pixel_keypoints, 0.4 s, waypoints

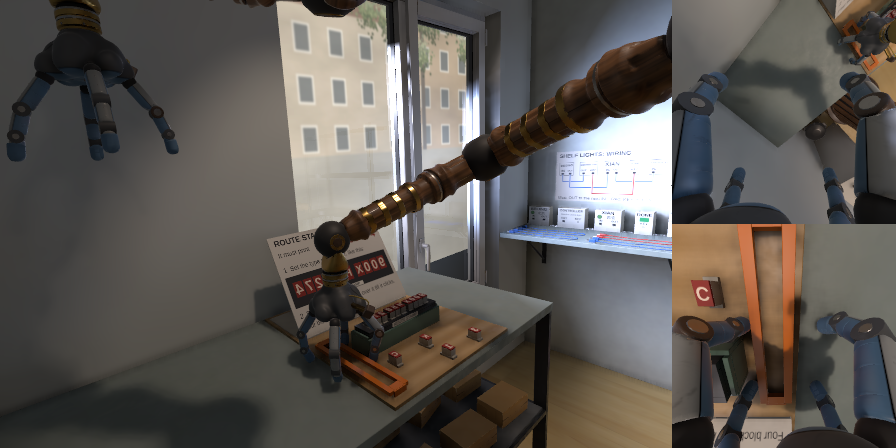R 13 311 829, 8 98 18, -99 5 14, 129, tips 0 -75 179, 74 0 179, 0 74 179, -74 0 179. L -396 -129 593, 8 98 18, 78 -17 60, 195, tips 0 110 179, 110 0 179, 0 -110 179, -110 0 179. Base. Camera 483, -8 -98 -18

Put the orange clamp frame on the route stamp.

R499625493530695495477695492t500514500i491500500m500490500r509500500 L253274501335382500184389500 B500500500
